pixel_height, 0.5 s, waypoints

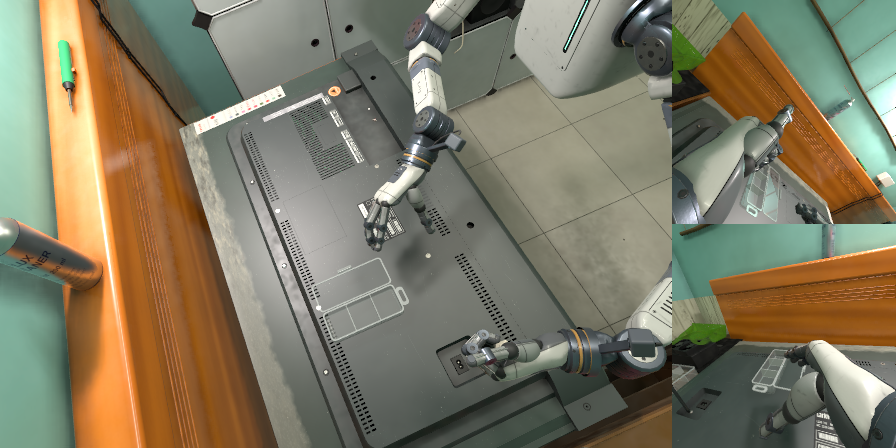R 26 739 301, 11 66 -75, -91 -23 -33, 96, tips 15 -12 123, 21 106 124, 4 106 125, -13 107 122, -28 104 102. L 100 614 112, -75 2 66, 66 -4 75, 0, tips 66 -94 80, 22 -44 71, 5 -44 71, -11 -41 69, -29 -44 71. Camera 917, -13 90 41, 99 15 0

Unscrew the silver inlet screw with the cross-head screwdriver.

R403236178 L461320300501500500500t498498500i499499497m500499496r500500497l500500499
